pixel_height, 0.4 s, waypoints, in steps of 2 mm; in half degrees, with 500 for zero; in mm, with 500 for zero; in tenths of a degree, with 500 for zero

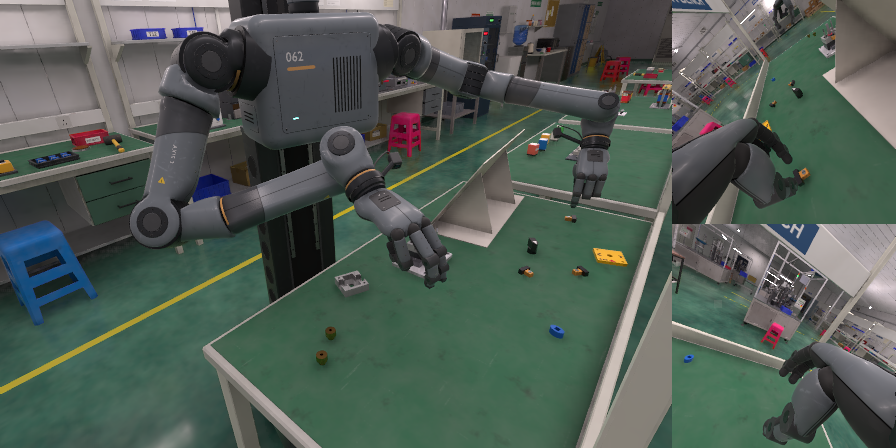R 112 325 472, 27 95 -18, 40 -28 -87, 61, tips 17 8 124, 27 85 125, 6 85 125, -13 40 67. L 625 421 902, -1 100 0, 40 0 92, 9, tips 17 -29 123, 25 -64 125, 6 -44 75, -13 -40 67. Base. Camera 1163, -2 46 89, 100 5 0

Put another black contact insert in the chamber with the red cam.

R418267419500500500501t500500500i500500500m500500500r500500499 L573202367500460500500t500500500i500500500m500500500r500500499 B500500500
